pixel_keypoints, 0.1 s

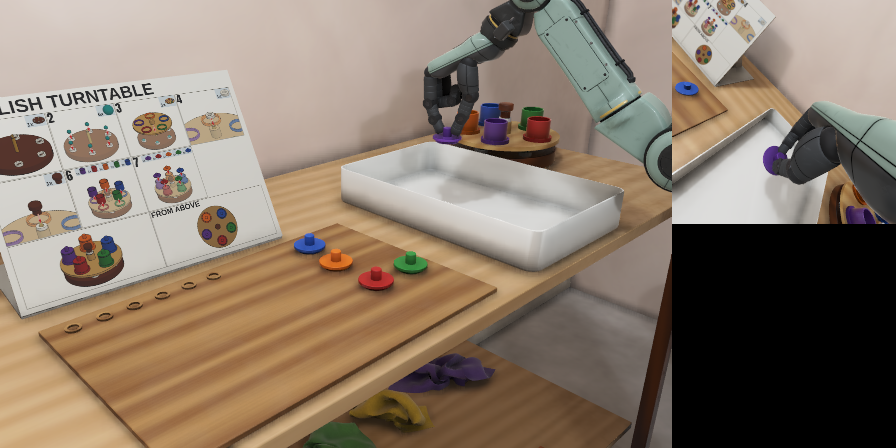R 200 -176 1150, 0 93 37, -84 -20 51, 1, tips 19 42 149, 21 72 150, 8 53 81, -13 50 71. Base. Camera 1245, -1 -92 -38

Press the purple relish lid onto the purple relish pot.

R626242538625343538617341536t500505498i501495498m500500500r500500500 B500500500
